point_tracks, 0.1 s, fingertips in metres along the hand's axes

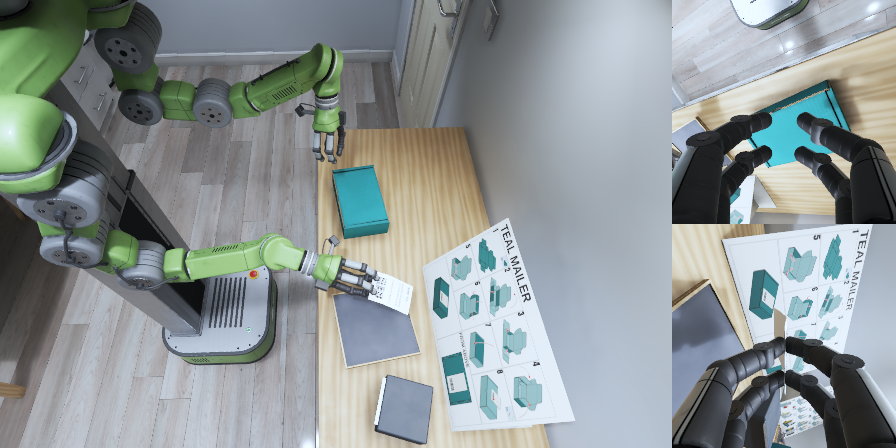R 89 150 932, 94 34 8, 23 -44 -87, 0, tips 18 -3 146, 18 6 146, -18 5 146, -18 -4 146. L -16 -196 1069, 5 72 70, 36 -66 66, 22, tips 19 19 146, 18 -19 146, -18 -19 146, -18 19 146. Base. Camera 1867, -1 -51 -86
0: (325.3, 268.0, 0.922)
1: (369.9, 285.2, 0.940)
2: (372.5, 282.8, 0.923)
3 thumb: (0.018, -0.003, 0.146)
4 index: (0.018, 0.006, 0.146)
5 middle: (-0.018, 0.005, 0.146)
6 ring: (-0.018, -0.004, 0.146)
10: (326.8, 114.4, 0.985)
11: (332.2, 149.4, 1.082)
12: (326.7, 157.5, 1.055)
13 thumb: (0.019, 0.019, 0.146)
14 index: (0.018, -0.019, 0.146)
15 middle: (-0.018, -0.019, 0.146)
16 ring: (-0.018, 0.019, 0.146)
base: (0.000, 0.000, 0.000)

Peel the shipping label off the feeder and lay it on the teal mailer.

0: (324.7, 269.8, 0.920)
1: (369.5, 286.9, 0.938)
2: (372.0, 284.5, 0.921)
3 thumb: (0.018, 0.021, 0.130)
4 index: (0.018, -0.026, 0.123)
5 middle: (-0.018, -0.031, 0.120)
6 ring: (-0.018, 0.029, 0.122)
10: (326.2, 115.4, 0.981)
11: (331.7, 150.3, 1.079)
12: (326.1, 158.5, 1.051)
15 middle: (-0.018, -0.020, 0.146)
base: (0.000, -0.001, 0.000)
